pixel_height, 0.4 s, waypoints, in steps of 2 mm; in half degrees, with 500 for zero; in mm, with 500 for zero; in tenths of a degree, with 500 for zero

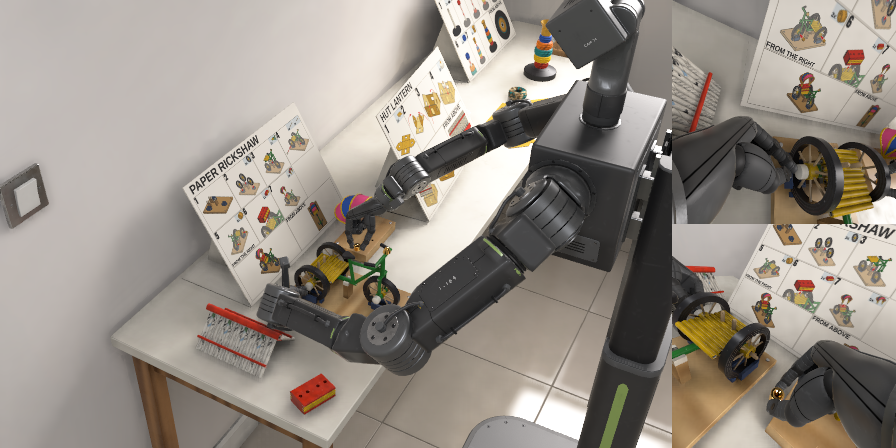R 44 1149 1439, -12 93 -35, -95 -1 30, 5, tips 13 25 104, 13 49 106, 6 37 56, -8 35 50, -18 34 45. L -74 1149 1282, 64 39 66, 74 -53 -41, 0, tips 8 -39 102, 17 -40 104, 5 -37 58, -8 -35 51, -18 -34 46. Base. Camera 1984, 0 60 80, 100 0 0

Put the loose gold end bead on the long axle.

R386245420521473499495t500509498i502490497m500500498r500500499l500500499 L302290417500500500501t503499500i501501501m500500500r500500500l500500500 B500500500
